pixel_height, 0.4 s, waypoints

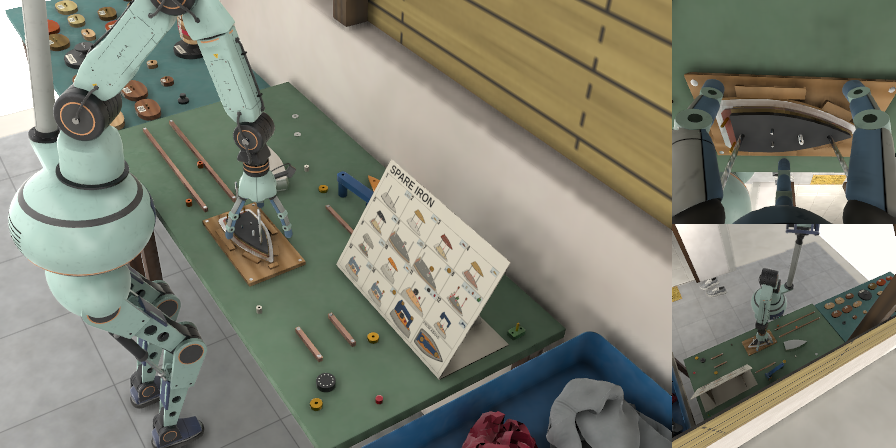R -185 1202 1485, -1 100 -3, 6 -3 -100, 142, tips 0 -80 148, 68 40 148, -70 41 147. Base. Camera 1246, 0 63 78, 100 0 0

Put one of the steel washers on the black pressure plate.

R259219049501500499484t500510499i493496498m509494500 B500500500
